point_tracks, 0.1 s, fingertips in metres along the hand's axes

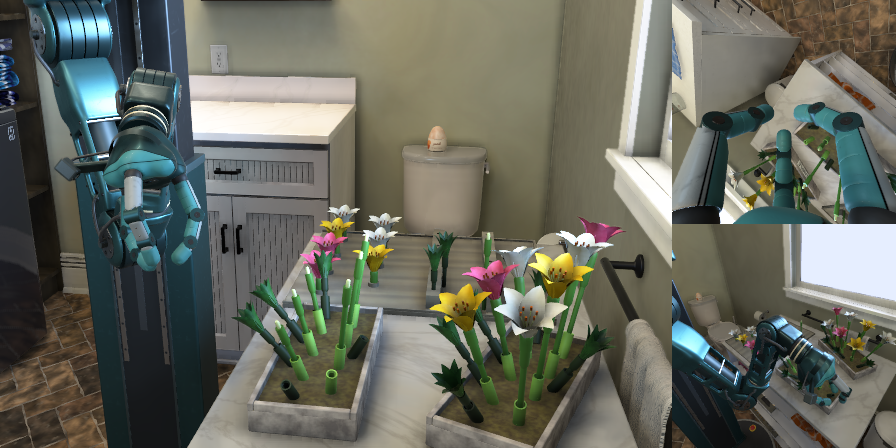R -216 38 886, 20 97 -16, 18 12 98, 27, tips 0 -22 152, 19 11 152, -19 11 152. Base. Camera 585, 0 -95 -32
0: (143.1, 160.4, 0.905)
1: (150.2, 252.6, 0.863)
2: (166.1, 255.8, 0.909)
3 thumb: (0.000, -0.022, 0.152)
4 index: (0.019, 0.011, 0.152)
5 middle: (-0.019, 0.011, 0.152)
base: (0.000, 0.000, 0.000)

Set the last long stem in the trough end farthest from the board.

0: (144.4, 158.5, 0.909)
1: (151.3, 250.1, 0.866)
2: (167.2, 253.5, 0.912)
3 thumb: (0.000, -0.021, 0.152)
5 middle: (-0.018, 0.010, 0.152)
base: (-0.002, 0.000, 0.024)
